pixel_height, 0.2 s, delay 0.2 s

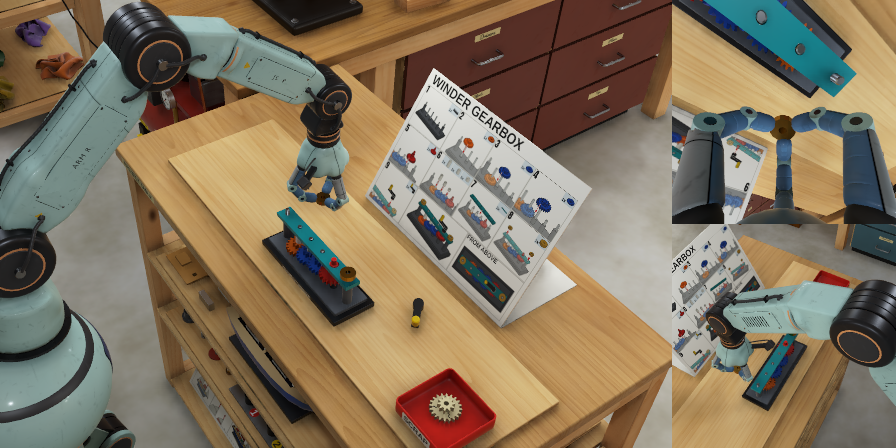R -4 1125 1239, 0 100 0, -62 -1 78, 22, tips 0 -20 131, 16 9 131, -16 9 131. Base. Camera 1222, 1 69 72, 100 -2 0

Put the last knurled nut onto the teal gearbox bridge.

R298200113500402500485t500506497i492495495m509495494 B500500500
